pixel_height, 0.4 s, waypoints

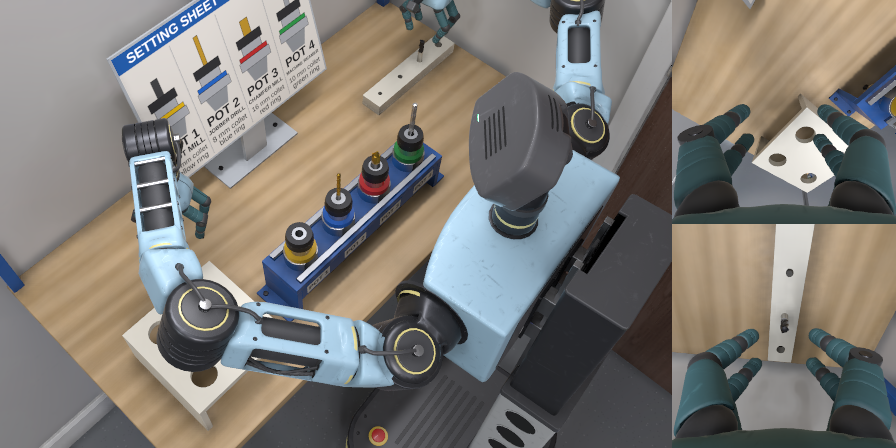R 204 1178 1219, 0 100 -1, -81 0 59, 51, tips 19 -34 131, 19 34 131, -19 34 131, -19 -34 131. L -271 1098 669, 0 100 0, 100 0 -7, 70, tips 19 43 131, 19 -43 131, -19 -43 131, -19 43 131. Base. Camera 1301, 0 86 52, 100 0 0

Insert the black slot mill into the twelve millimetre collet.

R427025120501500500501i500501500m500500500r500500500 L175221203500500500499t500501500i500500500m500499500r500500500 B500500500
